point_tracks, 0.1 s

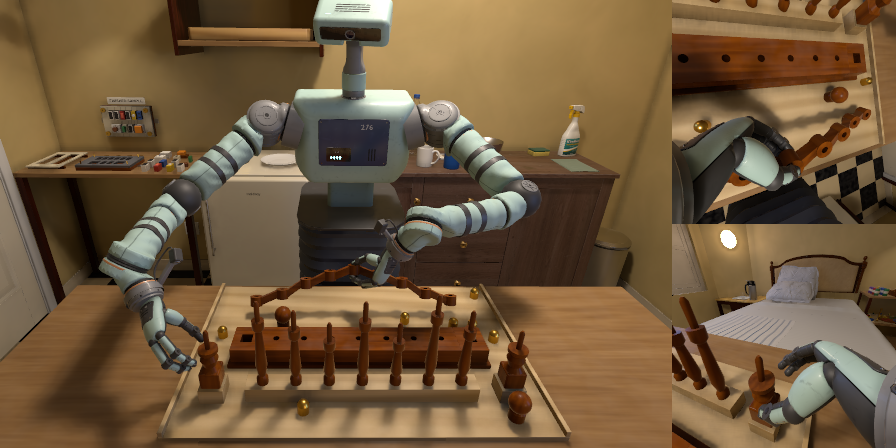R -245 218 701, 70 64 31, 1 42 -91, 50, tips 13 8 104, 20 71 105, 5 71 105. L 44 107 945, -72 3 69, 0 -100 5, 13, tips 13 -27 103, 19 -54 105, 5 -51 104. Base. Camera 611, 1 -91 -42
0: (133.3, 308.9, 0.664)
1: (198.8, 335.4, 0.733)
2: (186.1, 364.3, 0.669)
3: (0.013, 0.008, 0.104)
4: (0.020, 0.071, 0.105)
5: (0.005, 0.071, 0.105)
10: (396.8, 271.6, 0.862)
11: (354.2, 261.9, 0.945)
12: (354.1, 276.0, 0.944)
13: (0.013, -0.027, 0.103)
14: (0.019, -0.054, 0.105)
15: (0.005, -0.051, 0.104)
base: (0.000, 0.000, 0.000)

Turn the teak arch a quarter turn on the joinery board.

0: (133.4, 308.8, 0.664)
1: (198.9, 335.2, 0.733)
2: (186.2, 364.2, 0.669)
3: (0.013, 0.007, 0.104)
10: (397.9, 279.5, 0.854)
11: (355.2, 266.0, 0.936)
12: (355.1, 274.6, 0.938)
13: (0.014, -0.042, 0.098)
14: (0.018, -0.042, 0.101)
15: (0.004, -0.044, 0.102)
